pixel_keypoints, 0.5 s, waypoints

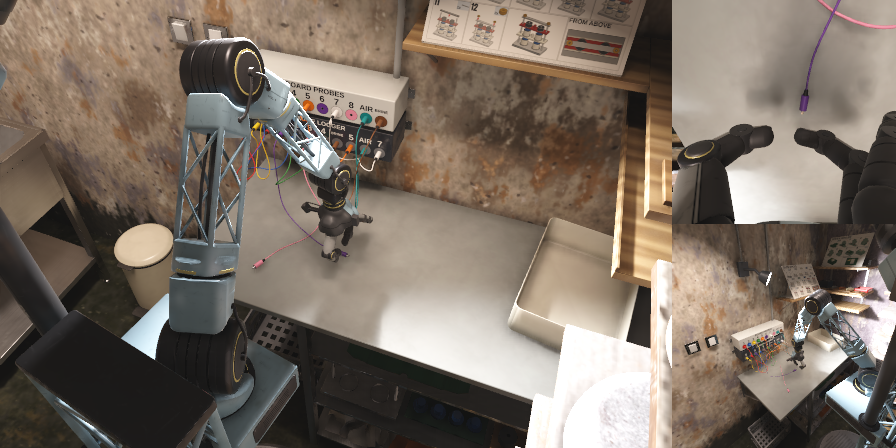R 16 71 1556, 11 70 70, 45 -67 59, 24, tips 0 -25 158, 30 124 157, 0 23 160, -30 125 157. Base. Camera 1239, -2 -70 -72

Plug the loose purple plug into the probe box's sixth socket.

R503491532501539535507527531t500500500i500499501m500500500r500500500 B500500500
